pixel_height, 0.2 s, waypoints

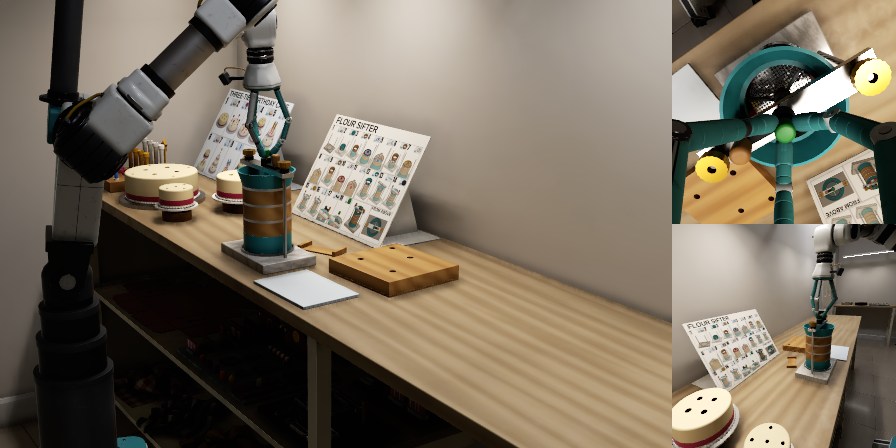R -159 417 2143, 4 100 4, 48 -5 88, 12, tips 0 -12 198, 11 7 199, -11 6 199. Base. Camera 674, 0 26 96, 100 0 0

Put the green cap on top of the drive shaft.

R264151257496500503488t500503499i495498498m505498498 B500500500
